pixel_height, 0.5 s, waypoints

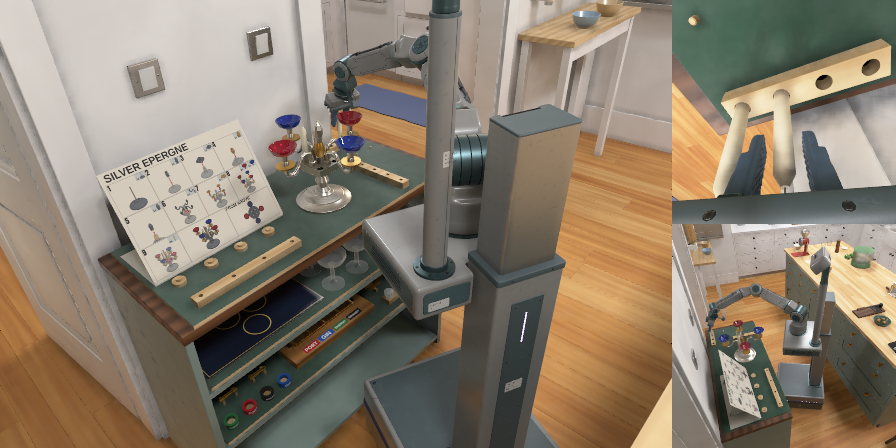R -40 730 1745, -18 93 31, -87 0 -49, 32. Base. Camera 839, -4 55 83, 100 7 0

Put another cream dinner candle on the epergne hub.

R338116127500500500468
